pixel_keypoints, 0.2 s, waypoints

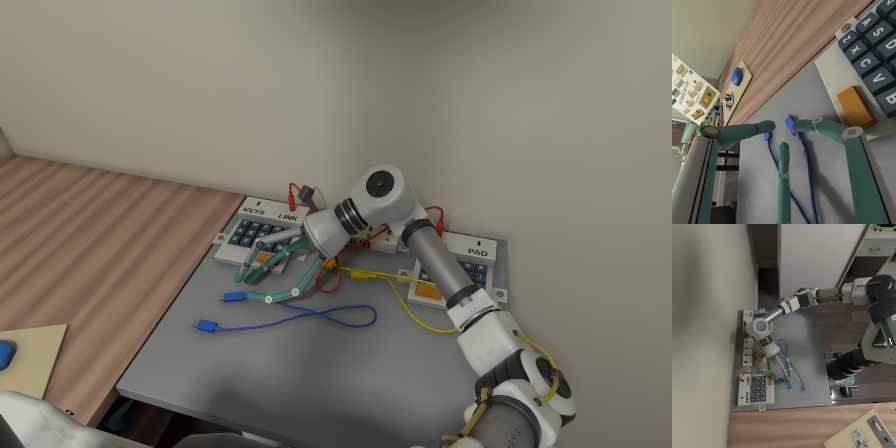R -154 104 840, -82 53 20, 52 55 65, 27, tips 0 -20 200, 17 10 200, -17 10 199. Base. Camera 673, -2 -75 -67

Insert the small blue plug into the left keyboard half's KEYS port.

R465535501401578501418597501t500500500i500500500m500501500 B500500500
